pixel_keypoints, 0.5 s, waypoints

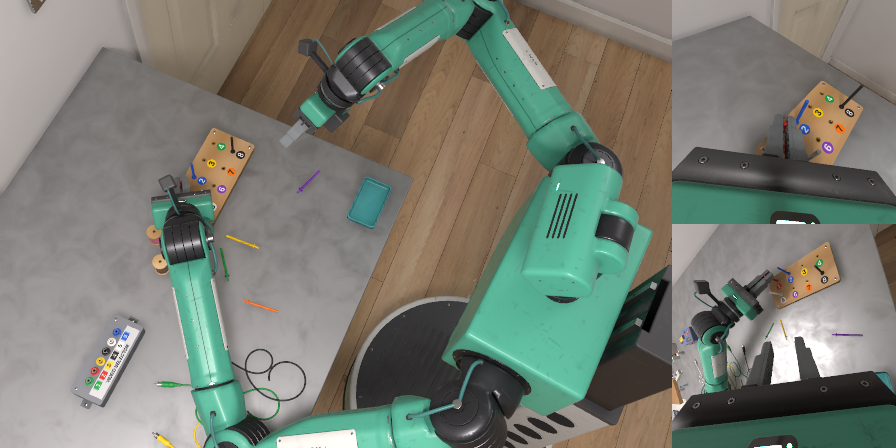R -79 -159 1374, -59 48 65, 43 -50 75, 28. L -307 -80 1515, -20 -55 81, 98 -14 14, 4. Camera 1457, 8 -38 -92

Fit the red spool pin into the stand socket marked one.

R495310499 L348487500356436501336441499
